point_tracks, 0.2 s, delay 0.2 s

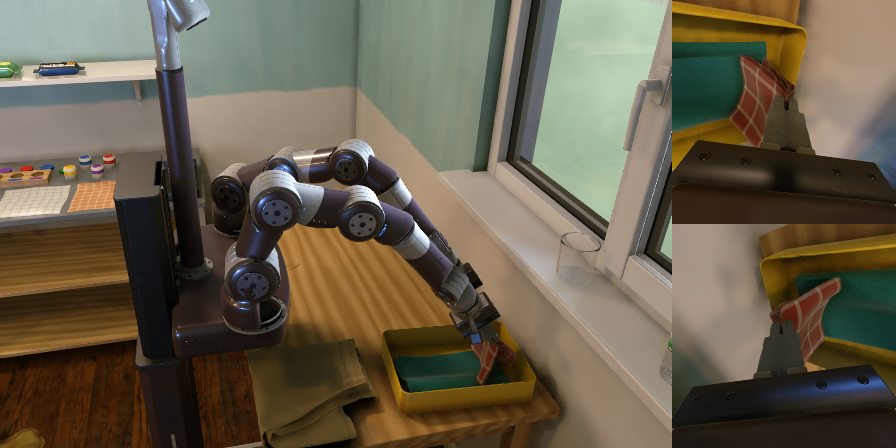R 364 263 1404, 55 61 57, -81 56 18, 2. L 355 215 1491, 58 73 36, 81 -56 -18, 3. Base. Camera 1074, 1 -87 -49
0: (469.0, 308.2, 1.335)
1: (494.7, 332.8, 1.402)
2: (486.6, 337.8, 1.406)
10: (453.1, 275.9, 1.448)
11: (481.9, 306.9, 1.489)
12: (474.0, 311.9, 1.493)
base: (0.000, 0.000, 0.000)

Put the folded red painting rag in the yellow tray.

0: (465.5, 312.6, 1.339)
1: (491.0, 337.2, 1.406)
2: (483.7, 341.7, 1.409)
10: (449.7, 279.4, 1.451)
11: (477.9, 310.8, 1.493)
12: (471.1, 315.0, 1.496)
base: (0.000, 0.000, -0.001)
